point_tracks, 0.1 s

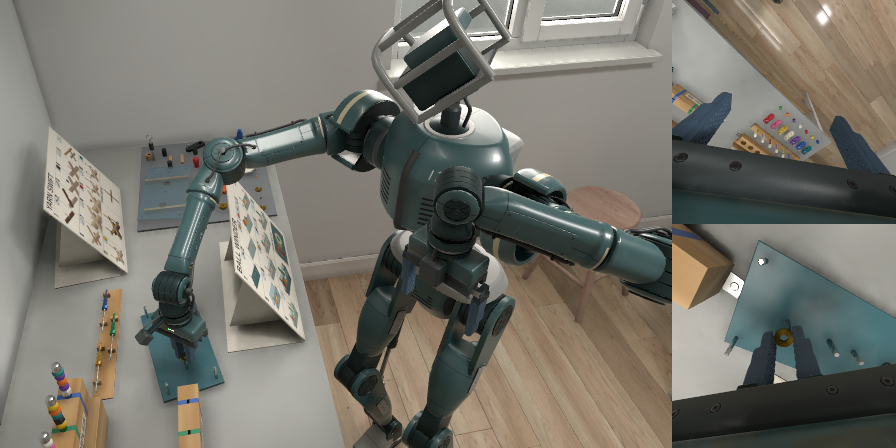R -335 290 1364, -2 77 63, -90 -30 33, 20. L 158 125 941, -2 78 63, 71 45 -54, 110. Base. Camera 1932, 2 -78 -63
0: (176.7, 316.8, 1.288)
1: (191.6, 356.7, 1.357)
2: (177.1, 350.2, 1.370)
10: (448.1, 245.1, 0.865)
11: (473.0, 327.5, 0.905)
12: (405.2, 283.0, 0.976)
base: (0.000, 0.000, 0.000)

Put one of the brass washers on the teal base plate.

0: (176.4, 317.2, 1.291)
1: (187.7, 355.4, 1.363)
2: (180.3, 352.1, 1.370)
